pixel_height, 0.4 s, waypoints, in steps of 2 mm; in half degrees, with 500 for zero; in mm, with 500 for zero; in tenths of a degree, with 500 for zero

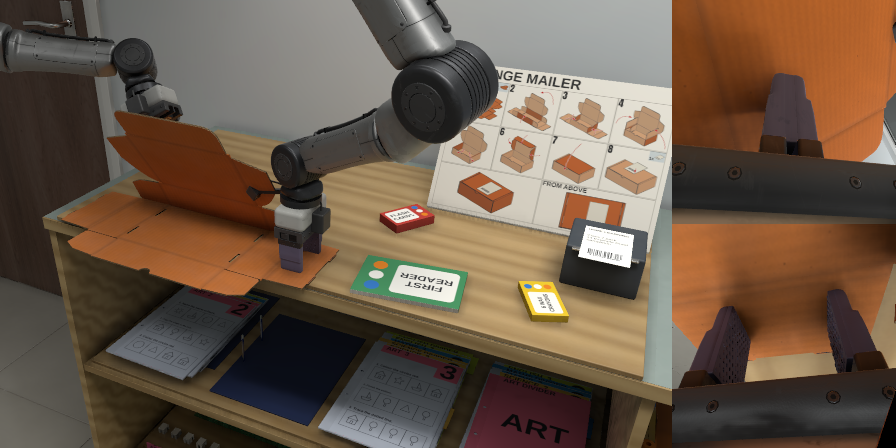R -48 580 981, 0 100 0, 41 0 91, 60. L -306 444 1121, 35 74 -58, 85 -50 -13, 0. Base. Camera 1404, 1 47 88, 100 -2 0

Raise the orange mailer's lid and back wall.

R300256410500500500500 L180186438502505511501 B500500500
